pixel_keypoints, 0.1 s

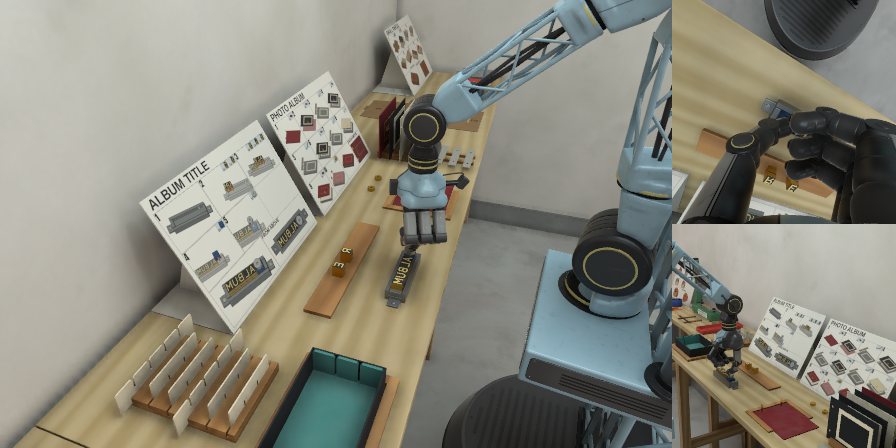R 175 35 1069, 0 84 54, 10 54 -84, 0, tips 0 1 174, 30 14 133, 0 15 133, -30 14 132. Base. Camera 681, 0 -84 -54

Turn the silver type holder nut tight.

R581456497577523497576531498t500499502i500500500m500500500r500500500 B500500500
